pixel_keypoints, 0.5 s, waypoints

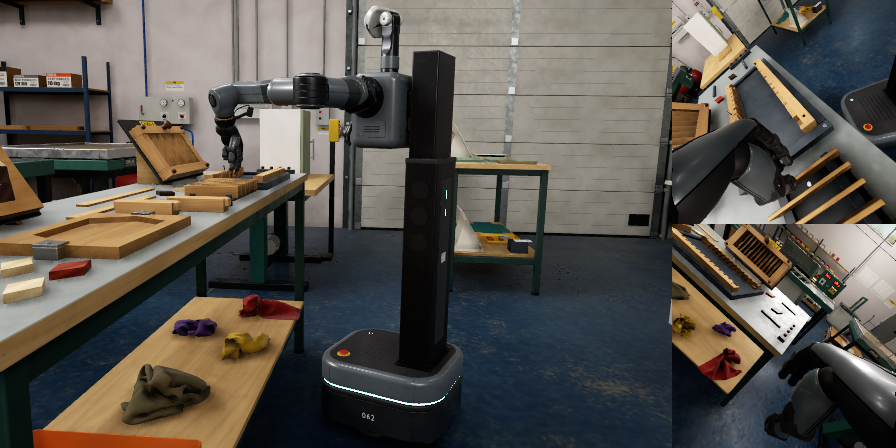R 96 -371 2557, -2 99 16, -100 -2 -4, 52, tips 17 12 124, 27 81 125, 6 81 125, -16 81 121. L -330 -186 1812, -4 100 -6, -8 -6 -99, 13, tips 17 -32 124, 25 -62 125, 6 -61 124, -13 -40 67. Base. Camera 1051, 2 -99 -17

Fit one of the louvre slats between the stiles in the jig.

R521337500529377500511377500t500499500i500501500m500501500r500500500 L401376503398429500401432506t500501500i501500500m500500500r500500500 B500500500
